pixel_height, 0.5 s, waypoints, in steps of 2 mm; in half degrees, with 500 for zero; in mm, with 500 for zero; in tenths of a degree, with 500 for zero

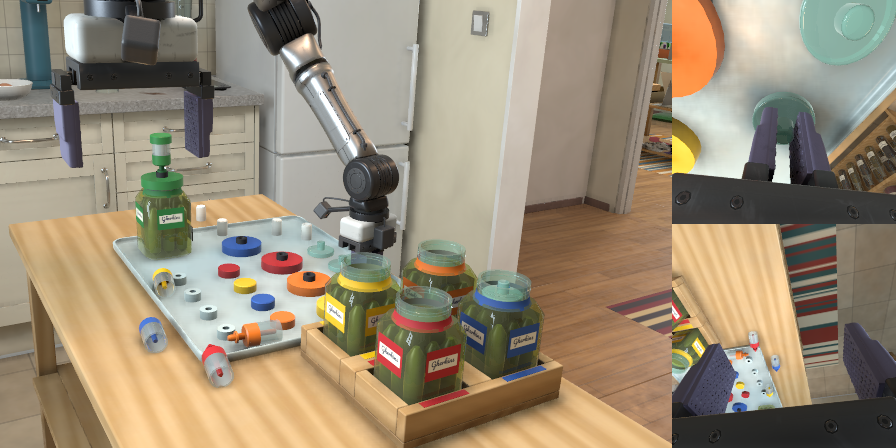R -162 139 607, 0 100 0, -87 0 -49, 94. L 74 496 1224, 1 100 0, 72 -1 70, 15. Base. Camera 1330, 1 32 95, 100 -4 0

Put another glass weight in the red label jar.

L369241447500500500495
